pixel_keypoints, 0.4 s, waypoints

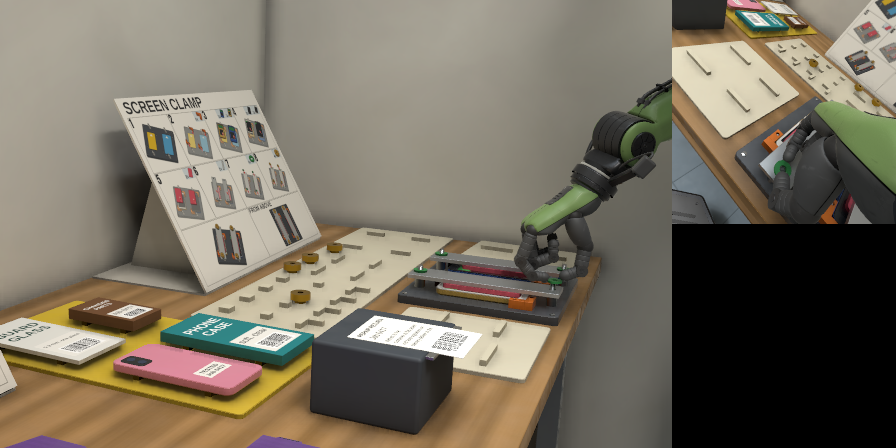R 297 83 1160, 4 100 9, -100 4 2, 6, tips 18 32 107, 19 61 107, 7 44 64, -10 42 57. Base. Camera 345, 4 -98 -20

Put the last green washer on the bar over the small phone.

R712468502721598502706598502t500504498i500496499m500500500r500499501 B500500500
